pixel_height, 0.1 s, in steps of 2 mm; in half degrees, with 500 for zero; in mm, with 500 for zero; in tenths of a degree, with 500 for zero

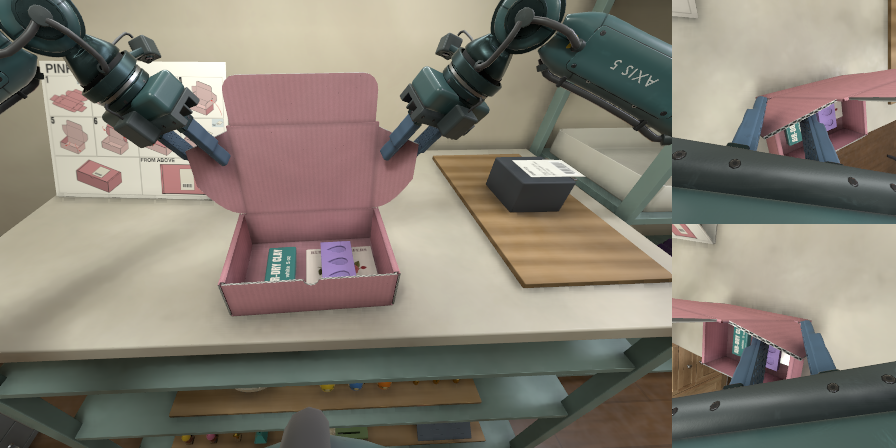R 100 192 419, -48 84 25, 83 35 43, 36. L -191 192 398, 45 84 30, 88 -35 -34, 37. Base. Camera 1236, 0 63 78, 100 0 0

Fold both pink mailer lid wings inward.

R400154522499515488492 L207160523498484512491 B500500500
